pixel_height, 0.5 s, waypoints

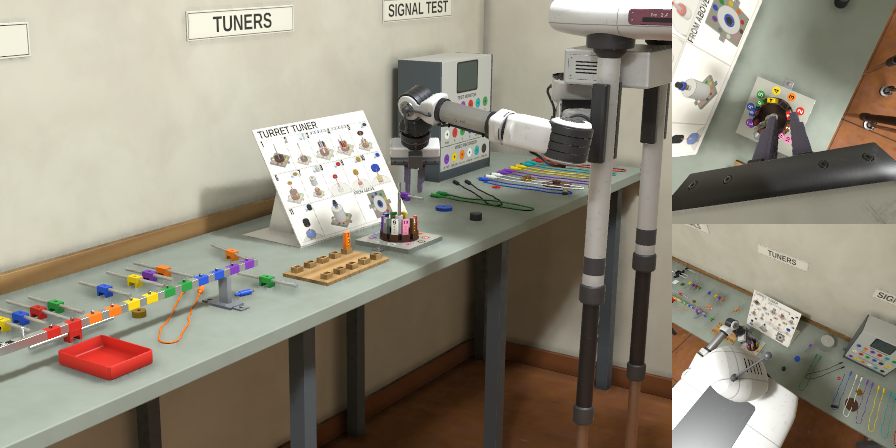R 178 521 2425, 1 93 37, 100 0 -3, 17. Base. Camera 659, 0 24 97, 100 1 0

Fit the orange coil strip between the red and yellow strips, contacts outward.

R380162205500534500505 B500500500
